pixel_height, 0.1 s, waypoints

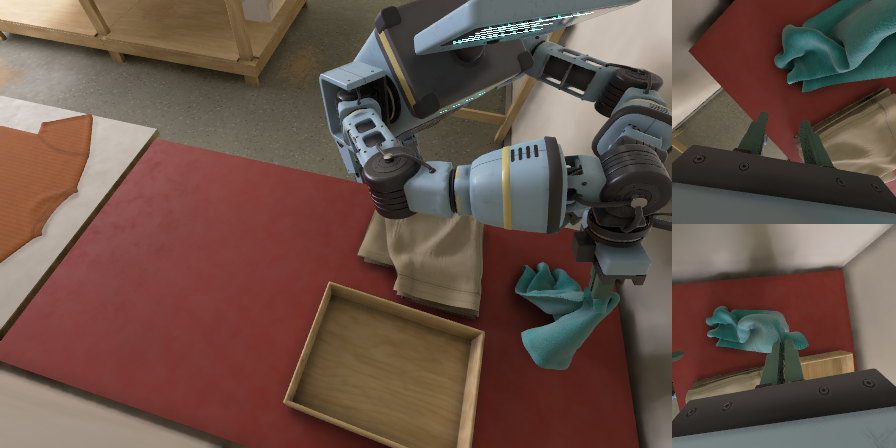R 421 530 206, 27 91 -33, -23 -27 -93, 4. L 514 667 412, 0 100 0, -90 0 -43, 44. Base. Camera 833, 0 85 53, 100 0 0

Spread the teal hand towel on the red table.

R598288302500500500502 L564223167 B500500500
